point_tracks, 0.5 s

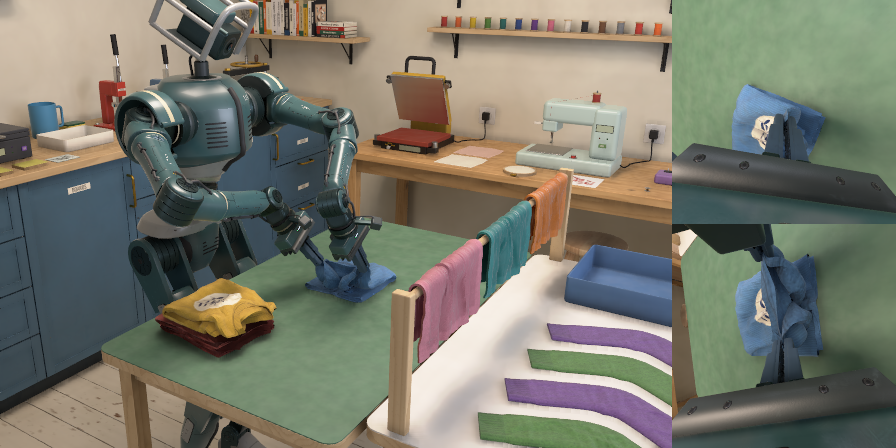R -48 90 1780, 58 70 43, -40 69 -60, 4. L 68 104 1720, 37 73 58, -44 69 -58, 5. Base. Camera 1534, 0 -94 -33
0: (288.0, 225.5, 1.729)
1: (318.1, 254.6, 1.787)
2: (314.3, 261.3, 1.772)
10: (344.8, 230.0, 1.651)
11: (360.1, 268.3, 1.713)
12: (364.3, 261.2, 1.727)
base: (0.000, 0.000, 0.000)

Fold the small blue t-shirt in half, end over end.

0: (279.0, 235.5, 1.711)
1: (311.9, 260.4, 1.774)
2: (308.2, 268.4, 1.760)
10: (332.9, 243.5, 1.635)
11: (354.0, 277.2, 1.702)
12: (357.1, 270.7, 1.713)
